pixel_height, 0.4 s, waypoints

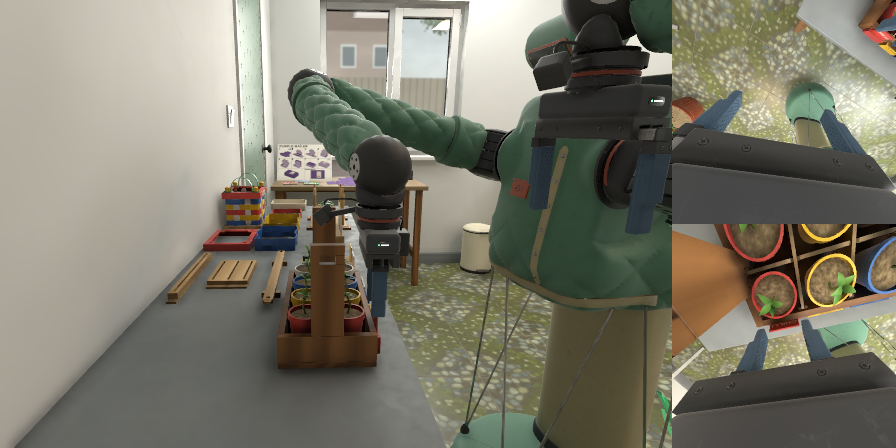R 64 261 578, 0 100 0, -3 0 100, 48. L 264 82 418, 0 100 0, -30 0 95, 110. Base. Camera 351, 0 23 97, 100 -1 0

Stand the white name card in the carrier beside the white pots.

R373255150500531500490 L582208269500500500500 B500500500
